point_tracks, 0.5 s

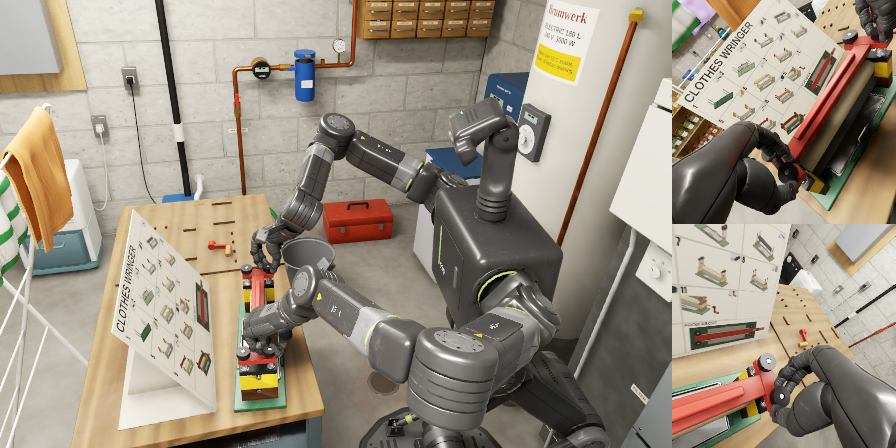R -166 103 1187, -3 84 53, -76 -37 54, 19, tips 14 30 125, 24 64 125, 6 64 125, -10 42 56, -22 42 51. L -131 247 962, -3 84 53, 95 19 -24, 19, tips 15 -29 124, 24 -63 125, 6 -64 125, -10 -43 56, -22 -42 51. Base. Camera 881, 3 -84 -54
0: (264.9, 223.6, 1.123)
1: (272.7, 268.3, 1.176)
2: (261.7, 261.7, 1.197)
3: (0.014, 0.030, 0.125)
4: (0.024, 0.064, 0.125)
5: (0.006, 0.064, 0.125)
6: (-0.010, 0.042, 0.056)
7: (-0.022, 0.042, 0.051)
10: (266.4, 301.5, 0.898)
11: (278.2, 349.9, 0.957)
12: (260.0, 344.9, 0.967)
13: (0.015, -0.029, 0.124)
14: (0.024, -0.063, 0.125)
15: (0.006, -0.064, 0.125)
16: (-0.010, -0.043, 0.056)
17: (-0.022, -0.042, 0.051)
base: (0.000, 0.000, 0.000)

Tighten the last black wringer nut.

0: (264.5, 223.5, 1.122)
1: (266.7, 267.8, 1.176)
2: (267.1, 261.8, 1.196)
3: (0.017, 0.041, 0.121)
4: (0.023, 0.059, 0.123)
5: (0.006, 0.059, 0.123)
6: (-0.010, 0.043, 0.056)
10: (265.8, 301.8, 0.897)
11: (270.9, 351.8, 0.952)
12: (266.3, 343.5, 0.970)
13: (0.015, -0.039, 0.121)
14: (0.023, -0.058, 0.124)
15: (0.007, -0.059, 0.123)
16: (-0.010, -0.042, 0.056)
17: (-0.021, -0.041, 0.051)
